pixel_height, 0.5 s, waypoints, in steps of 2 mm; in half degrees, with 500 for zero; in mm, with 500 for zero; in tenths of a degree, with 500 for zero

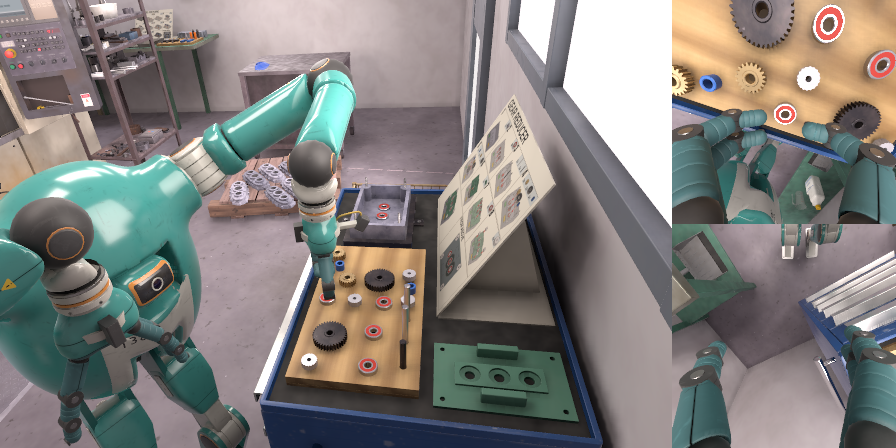R -304 460 388, 0 100 0, 59 0 80, 126, tips 0 -75 146, 12 74 147, -12 74 147. L -59 518 639, 0 100 0, 13 0 -99, 34, tips 0 27 129, 12 -25 131, -12 -25 131. Base. Camera 1534, -4 52 85, 100 8 0

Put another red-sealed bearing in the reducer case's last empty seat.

R127386537 L327298492500500500500t500500500i500500500m500500500 B500500500
